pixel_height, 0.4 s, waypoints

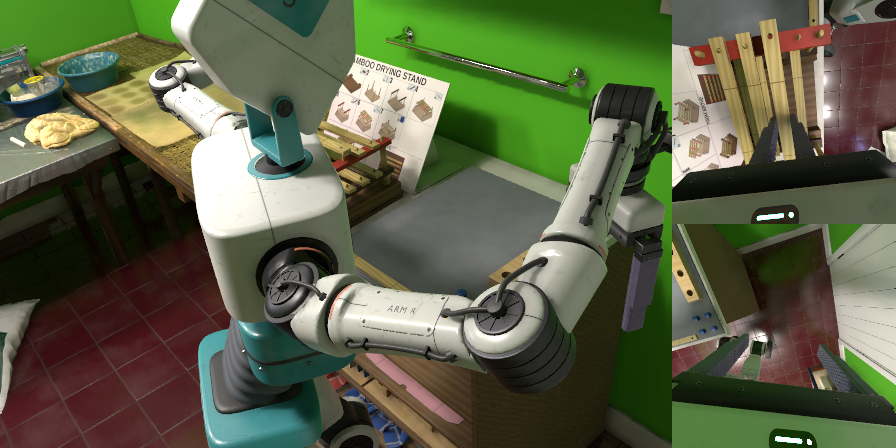R 284 604 670, 0 100 0, 24 0 -97, 128. L -168 711 1478, 0 100 0, -76 0 -65, 23. Base. Camera 923, -7 56 83, 99 13 0

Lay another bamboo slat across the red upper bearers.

R600287319 L306132206500500500477
